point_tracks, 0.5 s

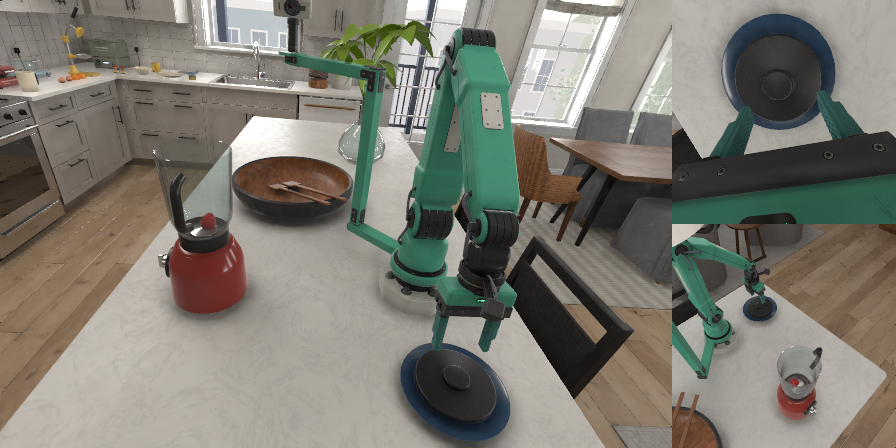R 218 207 600, -8 91 40, -99 -5 -9, 76. Camera 585, 9 -86 -50
0: (477.0, 283.6, 0.552)
1: (486.2, 342.0, 0.604)
2: (433.3, 340.9, 0.596)

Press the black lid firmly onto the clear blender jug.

0: (480.5, 295.3, 0.558)
1: (489.2, 351.4, 0.612)
2: (437.5, 351.6, 0.601)
